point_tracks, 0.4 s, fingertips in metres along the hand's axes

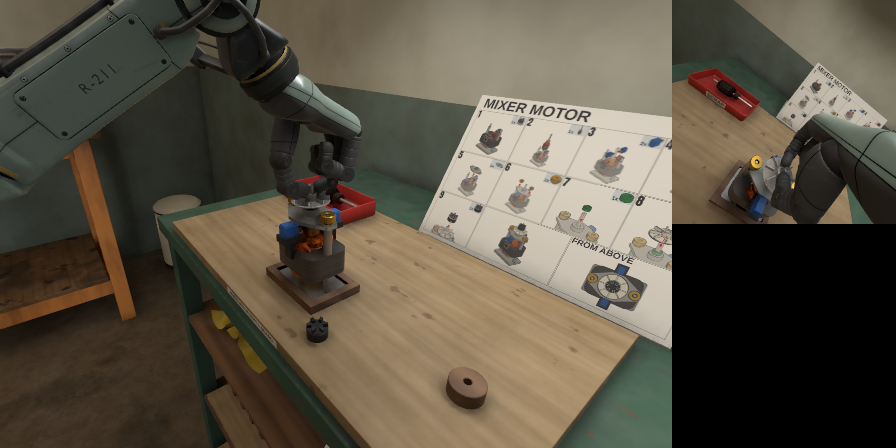R -29 -39 511, -2 90 43, 79 -25 56, 3, tips 21 39 129, 25 67 131, 8 54 76, -13 52 68. Camera 350, 2 -90 -43
0: (313.4, 104.5, 0.459)
1: (306.8, 196.7, 0.505)
2: (320.3, 193.3, 0.518)
3 thumb: (0.021, 0.039, 0.129)
4 index: (0.025, 0.067, 0.131)
5 middle: (0.008, 0.054, 0.076)
6 ring: (-0.013, 0.052, 0.068)

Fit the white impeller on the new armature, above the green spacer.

0: (313.1, 104.4, 0.460)
1: (305.3, 196.8, 0.505)
2: (321.3, 192.8, 0.520)
3 thumb: (0.021, 0.035, 0.129)
4 index: (0.025, 0.070, 0.131)
6 ring: (-0.013, 0.051, 0.068)
